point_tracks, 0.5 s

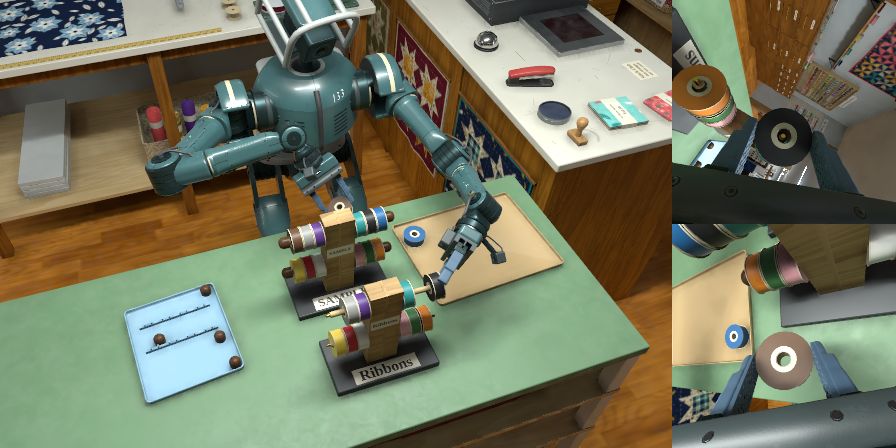R 6 -46 1511, 52 77 38, -82 57 -4, 57. L 215 122 1265, -53 75 -40, 10 -41 -91, 57. Base. Camera 1219, -1 -69 -73
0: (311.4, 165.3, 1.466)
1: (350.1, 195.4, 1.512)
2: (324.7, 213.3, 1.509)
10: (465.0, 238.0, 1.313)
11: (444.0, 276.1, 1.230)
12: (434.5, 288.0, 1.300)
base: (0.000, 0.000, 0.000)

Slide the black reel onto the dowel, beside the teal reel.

0: (311.3, 165.3, 1.466)
1: (348.8, 196.3, 1.512)
2: (326.0, 212.4, 1.509)
10: (446.8, 242.5, 1.304)
11: (424.0, 281.8, 1.225)
12: (416.4, 292.3, 1.288)
